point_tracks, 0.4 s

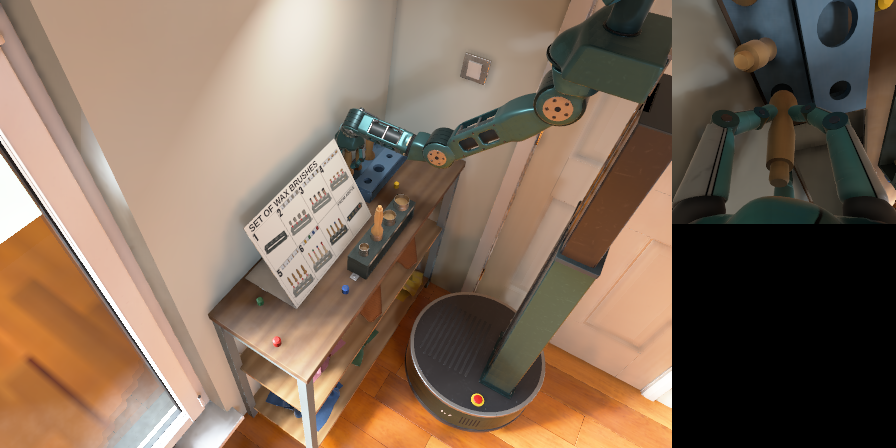R 41 -203 1651, -2 64 77, 16 76 -63, 16, tips 0 -18 151, 13 7 152, -14 8 151. Base. Camera 1233, 1 -64 -77
0: (348.9, 135.0, 1.558)
1: (346.4, 159.0, 1.662)
2: (348.2, 166.3, 1.640)
3: (0.000, -0.018, 0.151)
4: (0.013, 0.007, 0.152)
5: (-0.014, 0.008, 0.151)
base: (0.000, 0.000, 0.000)

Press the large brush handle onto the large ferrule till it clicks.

0: (366.3, 132.1, 1.483)
1: (359.4, 157.0, 1.588)
2: (366.6, 166.2, 1.560)
3: (0.000, 0.013, 0.131)
4: (-0.023, -0.014, 0.119)
5: (0.023, -0.014, 0.119)
